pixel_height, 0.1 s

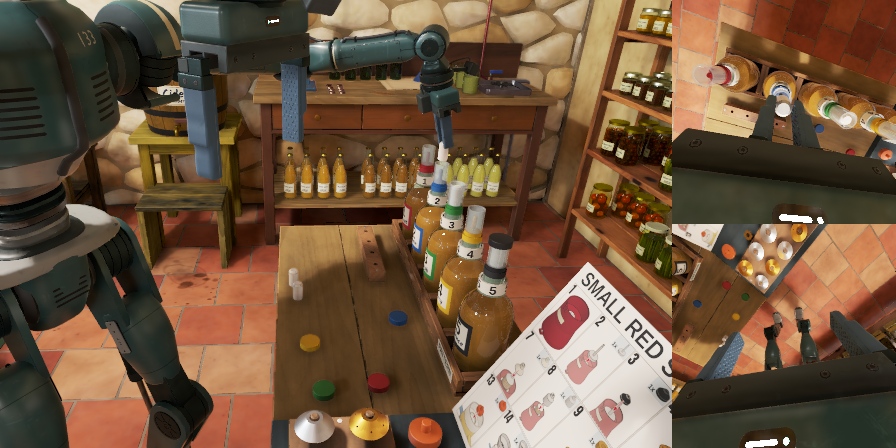R -70 147 447, 0 100 0, -51 0 -86, 110. L 248 331 1073, 26 96 6, 17 1 -98, 21. Base. Camera 655, 1 45 89, 100 -3 0

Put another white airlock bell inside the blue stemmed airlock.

R254143508 L444144312500500500498 B500500500
